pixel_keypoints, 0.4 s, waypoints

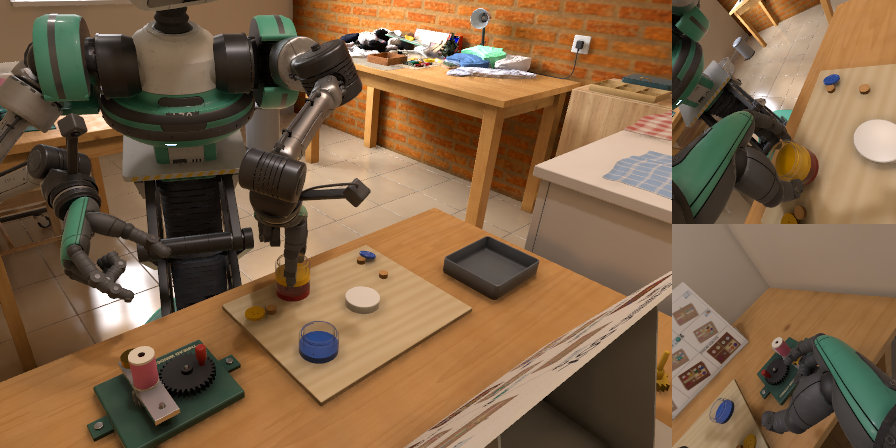R -249 60 646, 88 48 6, -26 58 -77, 47, tips 15 5 124, 15 89 125, 6 44 74, -10 40 66, -22 39 60. L -67 65 772, -5 88 48, -1 48 -88, 50, tips 15 -14 124, 25 -79 125, 6 -79 125, -10 -43 56, -22 -41 51. Base. Camera 478, 4 -88 -47

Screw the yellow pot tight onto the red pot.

R224501501322544499292595500t500500500i501500500m500500500r500500500l500500500 L456452496455583484457534509t500512500i499487500m500487500r500502504l501502504 B500500500
